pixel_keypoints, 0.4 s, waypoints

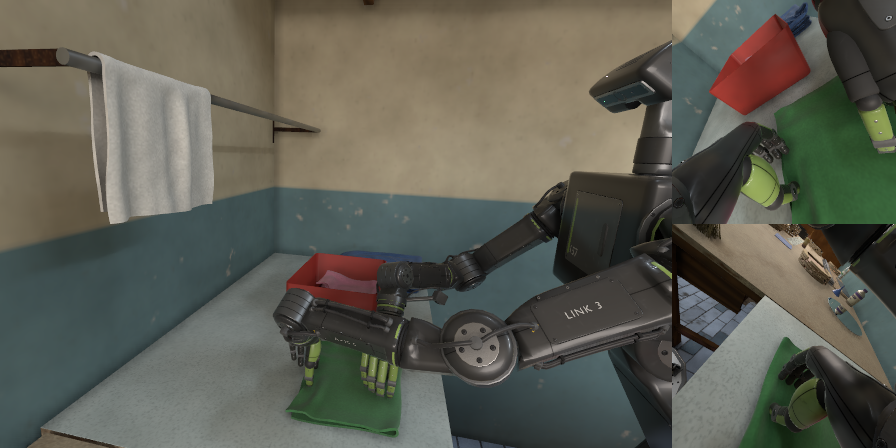R 110 331 694, -4 98 21, -29 19 -94, 35, tips 15 22 124, 21 72 125, 4 72 125, -12 72 121, -27 75 109. L -54 321 728, -2 98 22, -4 22 -98, 42, tips 15 -19 124, 21 -75 125, 4 -75 125, -12 -76 122, -28 -78 109. Base. Camera 487, 4 -98 -21

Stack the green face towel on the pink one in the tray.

R556660502553725506550753497t500500500i500500500m500500500r500500500l500500500 L476646502473737497476707505t500500500m500500500r500501500l500501500 B501500500
